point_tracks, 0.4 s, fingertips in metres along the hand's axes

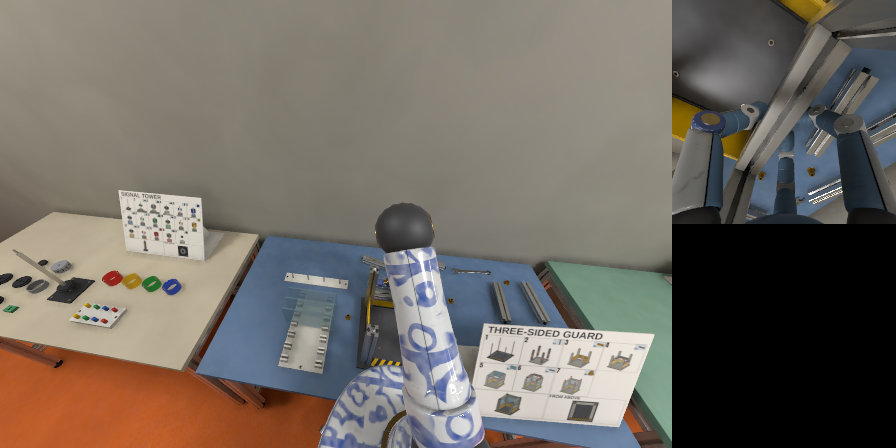R 230 265 840, -1 77 64, 16 -63 76, 28, tips 0 -28 147, 15 12 144, -14 12 144. Base. Camera 854, 0 -74 -67
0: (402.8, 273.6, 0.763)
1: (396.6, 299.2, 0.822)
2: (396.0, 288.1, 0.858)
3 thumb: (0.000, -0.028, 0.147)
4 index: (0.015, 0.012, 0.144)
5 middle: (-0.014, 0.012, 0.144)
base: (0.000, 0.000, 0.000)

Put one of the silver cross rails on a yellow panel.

0: (402.8, 273.6, 0.763)
1: (396.6, 299.9, 0.820)
2: (395.9, 287.5, 0.860)
3 thumb: (0.000, -0.031, 0.147)
4 index: (0.018, 0.013, 0.144)
5 middle: (-0.016, 0.013, 0.144)
